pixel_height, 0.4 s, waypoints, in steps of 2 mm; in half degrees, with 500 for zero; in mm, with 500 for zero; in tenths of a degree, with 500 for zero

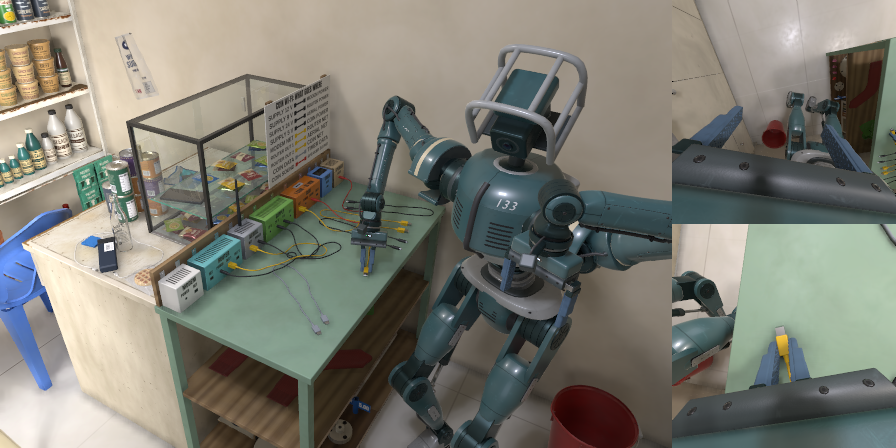R 113 1004 1342, -7 91 -42, -99 0 16, 14. L 370 626 742, 0 100 0, -58 0 82, 110. Base. Camera 1800, 1 53 85, 100 -2 0

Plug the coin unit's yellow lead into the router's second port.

R363260410500501499486 L531300588 B500500500
